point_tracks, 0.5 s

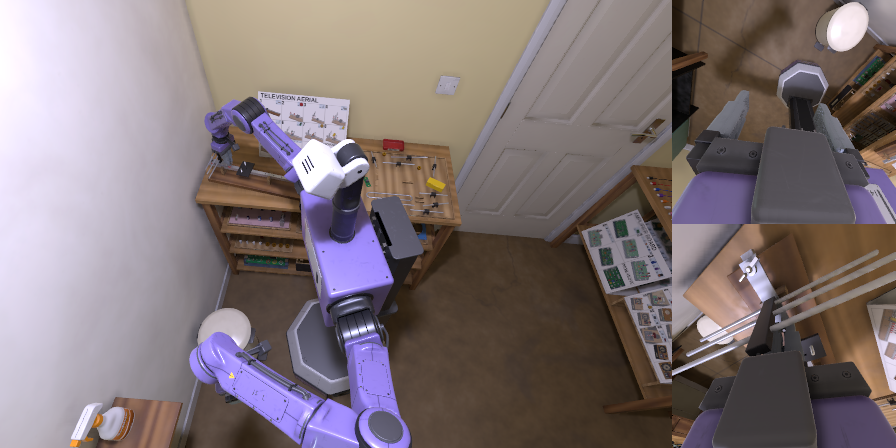R -480 -284 1510, -6 56 83, 48 -71 51, 8. L -244 373 830, -6 55 83, -26 -81 52, 94. Base. Camera 1233, 6 -55 -83
0: (221.0, 138.5, 1.410)
1: (225.0, 161.0, 1.503)
2: (229.0, 157.1, 1.517)
10: (224.7, 365.7, 0.730)
11: (232.8, 352.0, 0.860)
12: (237.9, 400.8, 0.801)
base: (0.000, 0.000, 0.000)

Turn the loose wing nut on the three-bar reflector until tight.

0: (221.2, 138.7, 1.410)
1: (223.8, 158.9, 1.510)
2: (230.3, 159.4, 1.510)
10: (224.7, 365.9, 0.730)
11: (232.8, 352.1, 0.860)
12: (237.9, 401.0, 0.800)
